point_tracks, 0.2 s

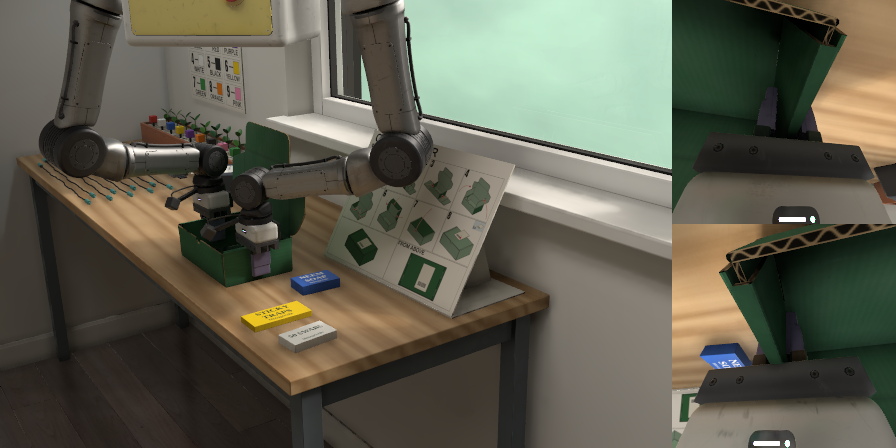R -160 91 1707, 3 95 32, -53 -25 81, 9. L -279 22 1887, 6 96 28, -53 -21 82, 19. Base. Camera 1421, -3 -95 -31
0: (254.2, 211.8, 1.669)
1: (261.0, 268.9, 1.695)
2: (254.6, 264.7, 1.719)
10: (208.0, 181.9, 1.853)
11: (209.9, 230.9, 1.903)
12: (216.9, 234.6, 1.871)
base: (0.000, 0.000, 0.000)

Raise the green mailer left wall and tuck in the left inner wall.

0: (254.4, 211.8, 1.668)
1: (260.2, 268.3, 1.698)
2: (255.8, 265.4, 1.715)
10: (208.9, 182.8, 1.850)
11: (211.5, 232.1, 1.896)
12: (215.1, 234.3, 1.880)
